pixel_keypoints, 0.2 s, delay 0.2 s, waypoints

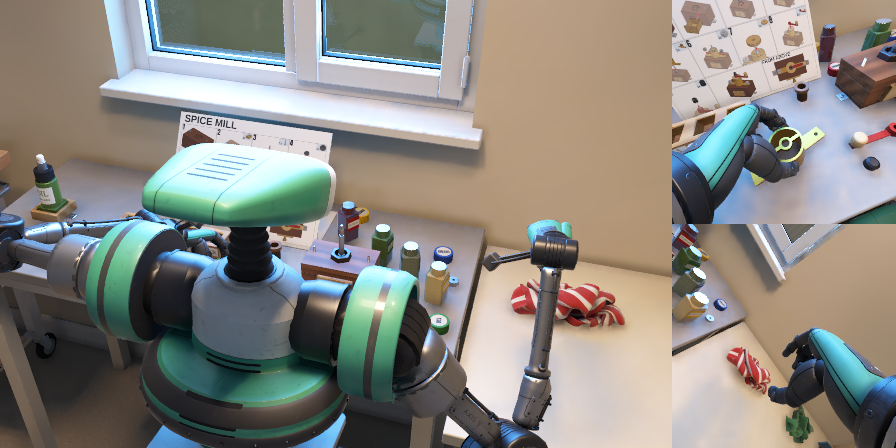R 398 72 1334, 32 55 77, 0 -81 59, 36, tips 15 12 124, 15 82 126, 7 44 74, -10 40 66, -21 39 60. L -272 104 1647, 41 82 39, -31 53 -79, 50, tips 15 -14 124, 24 -79 125, 6 -80 125, -10 -41 58, -21 -40 53. Base. Camera 1064, 0 -83 -57

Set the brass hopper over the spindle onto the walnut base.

R700504499709575498703536501t500499500m500500500l500500500 L368475459388550463398530457t502470493i499516497m500515496r500500500l500500500 B500500500
